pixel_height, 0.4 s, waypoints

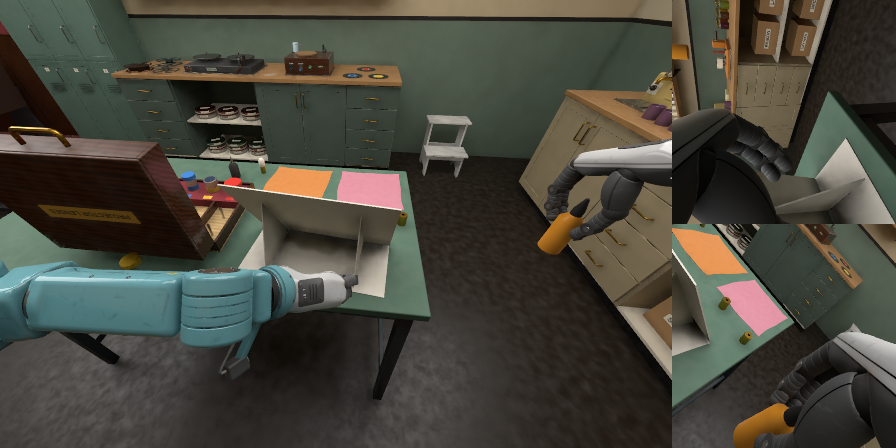R 329 242 274, 0 100 0, -8 0 100, 24, tips 15 26 124, 21 65 125, 4 65 125. L -28 393 270, -6 74 67, -100 0 -9, 56, tips 15 -11 125, 21 -82 125, 4 -82 125. Base. Head -5 42. Camera 595, 0 67 74, 100 0 0

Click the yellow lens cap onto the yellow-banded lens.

R566220354500498500485t501507499i500497499m500495498 L320285202500500500501t500500499i501500500m500500500 B518596483 E501500
